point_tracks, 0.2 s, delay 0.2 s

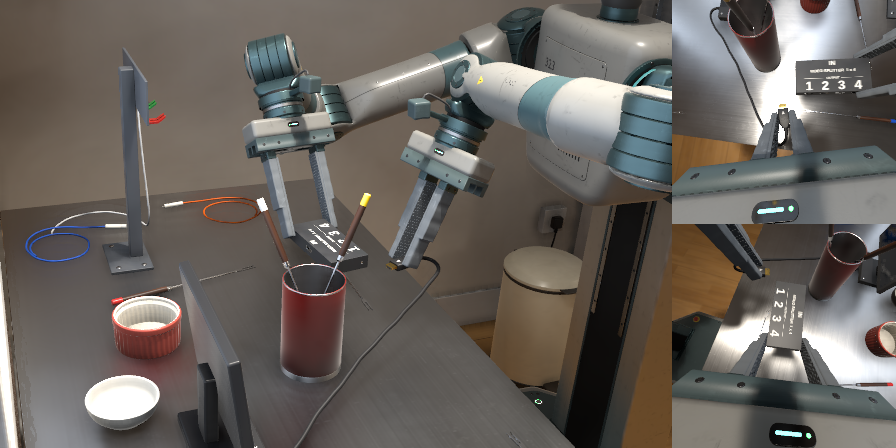R -40 3 1279, 22 97 -6, -87 17 -46, 60. L 98 44 1201, -39 91 15, -59 -37 71, 19. Camera 650, 5 -90 -43
0: (290.7, 147.5, 1.287)
1: (331.4, 220.3, 1.298)
2: (284.2, 229.4, 1.261)
10: (439.7, 176.1, 1.183)
11: (395.9, 248.5, 1.215)
12: (413.8, 259.6, 1.187)

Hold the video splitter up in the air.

0: (309.9, 170.5, 1.204)
1: (352.9, 246.6, 1.219)
2: (313.0, 257.9, 1.181)
10: (439.9, 175.5, 1.184)
11: (400.4, 250.7, 1.209)
12: (409.7, 256.3, 1.195)
